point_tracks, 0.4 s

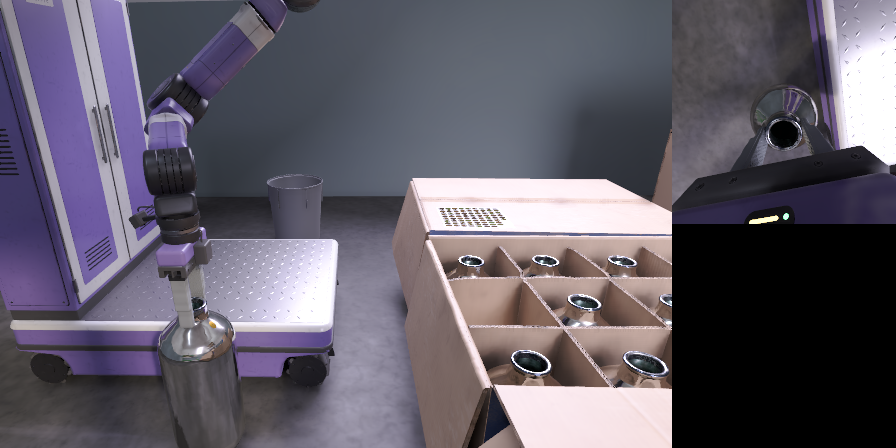R -262 158 772, 2 93 36, 3 -36 93, 55. Camera 739, -1 -93 -36
0: (182.6, 249.7, 0.729)
1: (184.8, 321.0, 0.737)
2: (199.1, 298.7, 0.807)

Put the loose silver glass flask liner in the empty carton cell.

0: (180.3, 234.1, 0.718)
1: (183.6, 305.1, 0.731)
2: (196.3, 286.6, 0.791)
